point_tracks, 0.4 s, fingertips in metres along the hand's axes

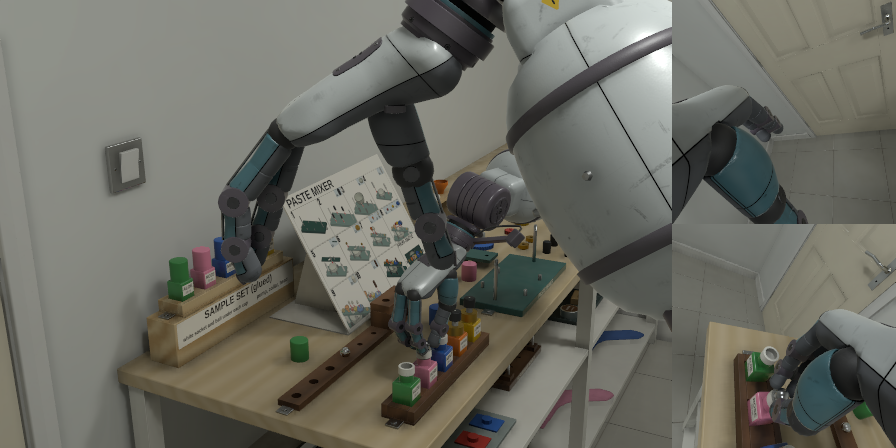R 150 195 1410, 0 95 30, -87 14 -47, 12, tips 21 41 153, 34 73 155, 9 73 154. L 7 19 631, 3 95 31, 100 -2 -4, 119, tips 21 14 152, 30 -130 154, 6 -130 154. Base. Camera 733, -3 -95 -31
0: (426.8, 271.8, 1.374)
1: (431.9, 336.6, 1.417)
2: (416.5, 340.5, 1.403)
3 thumb: (0.021, 0.041, 0.153)
4 index: (0.034, 0.073, 0.155)
5 middle: (0.009, 0.073, 0.154)
10: (340.0, 89.5, 0.593)
11: (436.8, 246.9, 0.628)
12: (252.6, 250.1, 0.634)
13 thumb: (0.021, 0.014, 0.152)
14 index: (0.030, -0.130, 0.154)
15 middle: (0.006, -0.130, 0.154)
base: (0.000, 0.000, 0.000)

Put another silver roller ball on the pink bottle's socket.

0: (426.8, 272.2, 1.374)
1: (433.3, 336.6, 1.419)
2: (415.3, 341.2, 1.402)
3 thumb: (0.021, 0.039, 0.153)
4 index: (0.034, 0.076, 0.155)
5 middle: (0.009, 0.076, 0.154)
10: (340.0, 89.5, 0.593)
11: (436.8, 246.9, 0.628)
12: (252.6, 250.0, 0.634)
